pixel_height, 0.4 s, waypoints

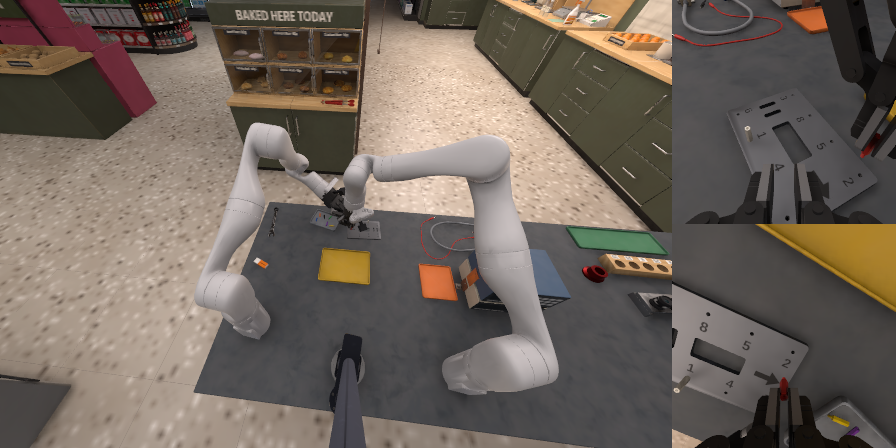R 64 735 584, -1 99 14, -92 5 -40, 5. L 62 760 658, 74 53 -42, -50 0 -87, 14. Camera 820, 0 78 62, 100 0 0

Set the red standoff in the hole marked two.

R349225068484483497499 L349213060500500500501
